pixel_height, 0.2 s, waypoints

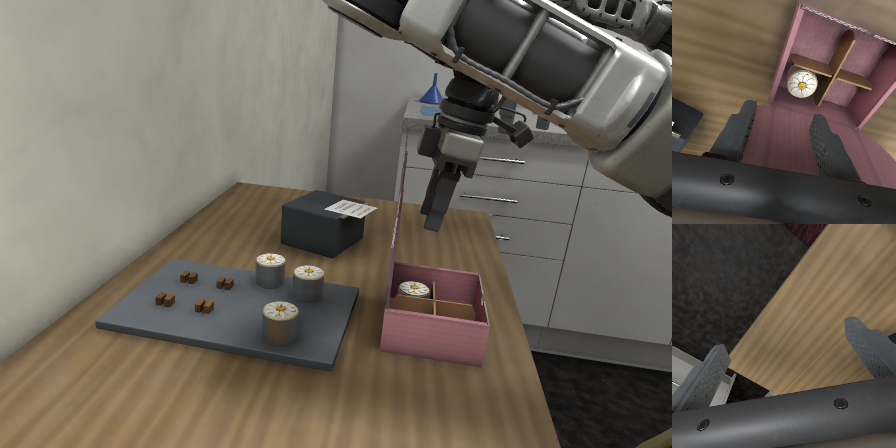R 327 131 899, 0 100 0, -75 0 -66, 110. L 148 232 693, -17 98 1, -8 0 -100, 52. Base. Camera 374, 3 35 94, 100 -7 0

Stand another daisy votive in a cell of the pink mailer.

R524123243 L429181177500486500501 B500500500
